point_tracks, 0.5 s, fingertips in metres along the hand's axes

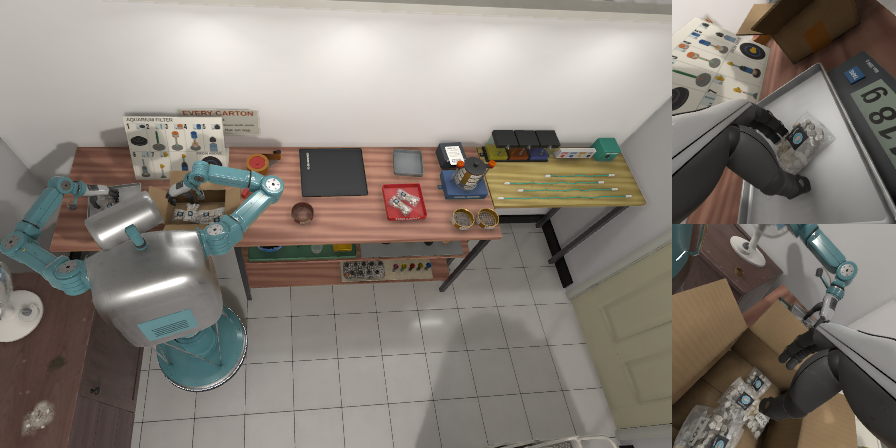R -647 -92 1802, -10 48 87, -99 2 -12, 56, tips 15 12 125, 21 82 125, 4 82 126. L -1009 -93 1881, -10 49 87, -83 44 -34, 61, tips 15 -9 125, 21 -85 126, 4 -84 125. Base. Camera 1734, 10 -49 -87
0: (175.5, 185.4, 1.698)
1: (191.2, 201.1, 1.807)
2: (172.7, 201.4, 1.798)
3 thumb: (0.015, 0.012, 0.125)
4 index: (0.021, 0.082, 0.125)
5 middle: (0.004, 0.082, 0.126)
10: (95.5, 186.6, 1.777)
11: (96.7, 205.7, 1.867)
12: (115.3, 198.0, 1.895)
13 thumb: (0.015, -0.009, 0.125)
14 index: (0.021, -0.085, 0.126)
15 middle: (0.004, -0.084, 0.125)
base: (0.000, 0.000, 0.000)

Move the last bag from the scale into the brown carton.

4 index: (0.022, 0.082, 0.125)
5 middle: (0.004, 0.083, 0.125)
10: (95.7, 186.8, 1.778)
11: (98.2, 205.3, 1.870)
12: (114.1, 198.7, 1.894)
13 thumb: (0.015, -0.017, 0.125)
14 index: (0.021, -0.076, 0.126)
15 middle: (0.004, -0.076, 0.125)
